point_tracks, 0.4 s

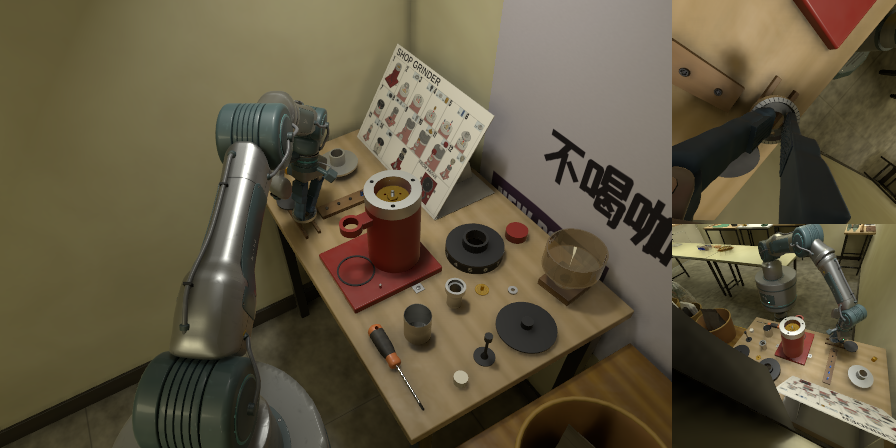R -89 -29 1314, -10 83 55, -65 37 -67, 13. Base. Camera 980, -10 -68 -73
0: (303.4, 170.2, 1.247)
1: (304.7, 209.3, 1.325)
2: (295.8, 213.8, 1.303)
base: (0.000, 0.000, 0.000)

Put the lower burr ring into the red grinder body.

0: (310.8, 135.9, 1.147)
1: (312.7, 180.0, 1.227)
2: (301.0, 185.3, 1.200)
